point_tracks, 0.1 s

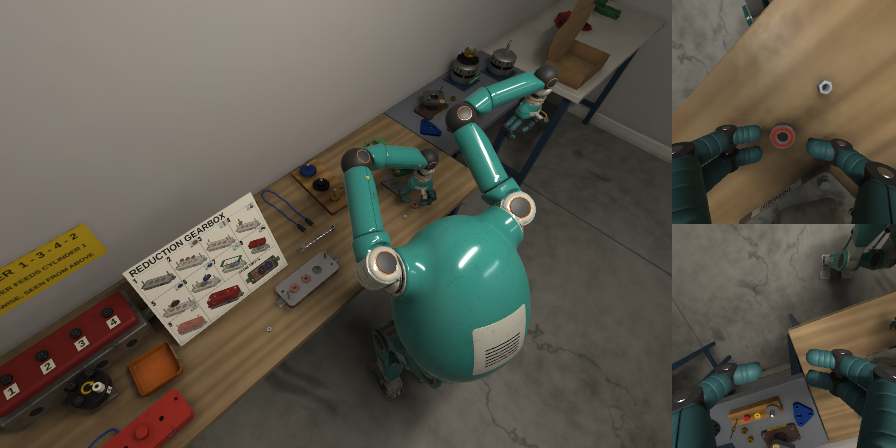R 652 -323 1410, -2 59 81, -90 34 -27, 42, tips 0 -30 130, 12 29 131, -12 29 131. L 307 -82 1513, -2 59 81, -100 -3 0, 42, tips 0 30 129, 12 -29 131, -12 -29 131. Base. Camera 1195, 2 -59 -81
0: (529.4, 106.1, 1.313)
1: (521.9, 131.2, 1.418)
2: (508.6, 136.1, 1.401)
3: (0.000, -0.030, 0.130)
4: (0.012, 0.029, 0.131)
5: (-0.012, 0.029, 0.131)
10: (420.1, 180.9, 1.416)
11: (406.0, 201.5, 1.513)
12: (422.0, 202.0, 1.513)
13: (0.000, 0.030, 0.129)
14: (0.012, -0.029, 0.131)
15: (-0.012, -0.029, 0.131)
base: (0.000, 0.000, 0.000)

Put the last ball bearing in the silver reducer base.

0: (529.4, 106.1, 1.313)
1: (521.9, 131.3, 1.418)
2: (508.6, 136.1, 1.402)
10: (419.7, 181.5, 1.423)
11: (405.6, 202.0, 1.520)
12: (421.6, 202.6, 1.520)
15: (-0.012, -0.029, 0.130)
